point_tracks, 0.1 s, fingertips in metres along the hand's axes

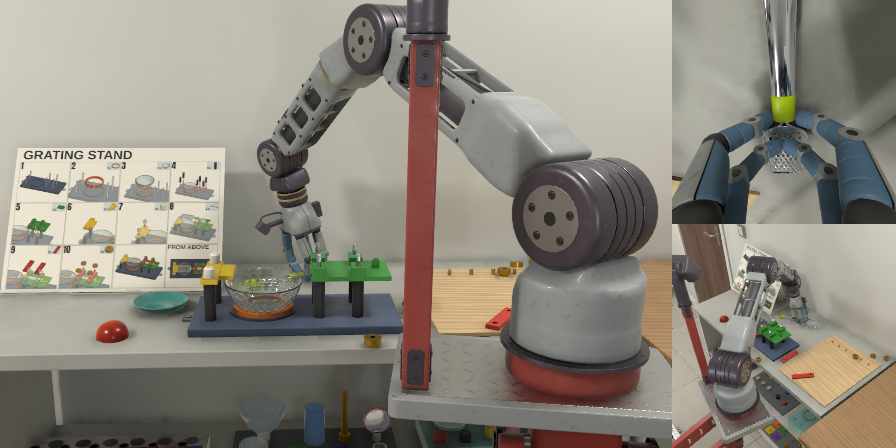R -53 95 1478, 20 92 33, -50 -19 84, 23, tips 18 -19 146, 18 20 146, -18 5 147, -18 -9 147. Base. Camera 1281, 0 -97 -22
0: (296.5, 215.0, 1.439)
1: (314.2, 271.2, 1.460)
2: (304.5, 266.1, 1.497)
3 thumb: (0.018, -0.019, 0.146)
4 index: (0.018, 0.020, 0.146)
5 middle: (-0.018, 0.005, 0.147)
6 ring: (-0.018, -0.009, 0.147)
base: (0.000, 0.000, 0.000)

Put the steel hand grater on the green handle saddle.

0: (296.5, 215.6, 1.439)
1: (311.8, 270.4, 1.470)
2: (307.0, 267.8, 1.488)
3 thumb: (0.018, -0.006, 0.141)
4 index: (0.018, 0.002, 0.139)
5 middle: (-0.018, -0.013, 0.136)
6 ring: (-0.018, 0.009, 0.137)
